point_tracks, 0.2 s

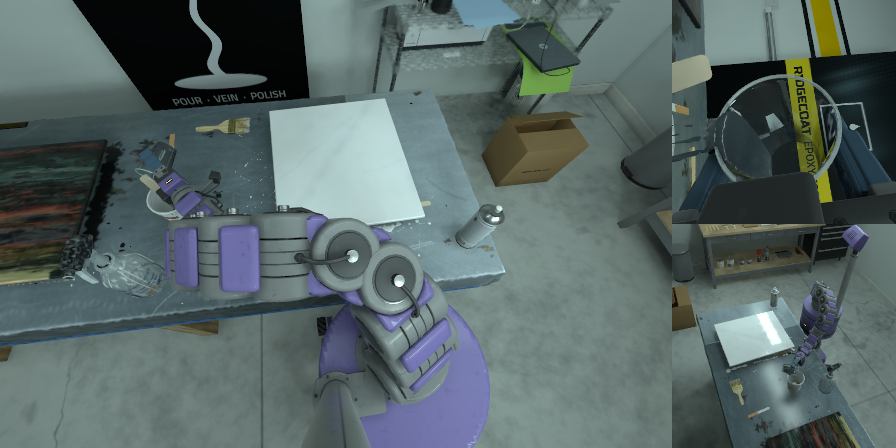R -470 -160 730, -69 -68 23, -2 -30 -95, 70. Base. Camera 803, 0 -44 -90
0: (182.1, 192.1, 0.703)
1: (166.5, 170.3, 0.773)
2: (144.7, 152.8, 0.687)
base: (0.000, 0.000, 0.000)

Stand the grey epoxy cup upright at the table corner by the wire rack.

0: (182.3, 192.1, 0.703)
1: (166.8, 170.5, 0.773)
2: (145.4, 153.0, 0.689)
